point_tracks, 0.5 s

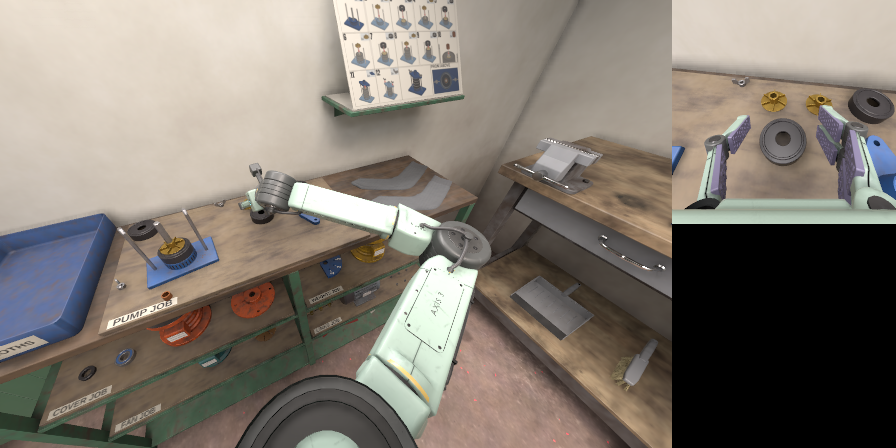R -235 -72 682, -46 -2 89, 82 -38 42, 84. Base. Camera 487, 0 -74 -67
0: (265.3, 195.9, 0.576)
1: (240.9, 205.1, 0.660)
2: (274.0, 193.7, 0.704)
base: (0.000, 0.000, 0.000)

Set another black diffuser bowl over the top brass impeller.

0: (266.1, 201.0, 0.583)
1: (241.9, 208.1, 0.669)
2: (274.8, 196.8, 0.711)
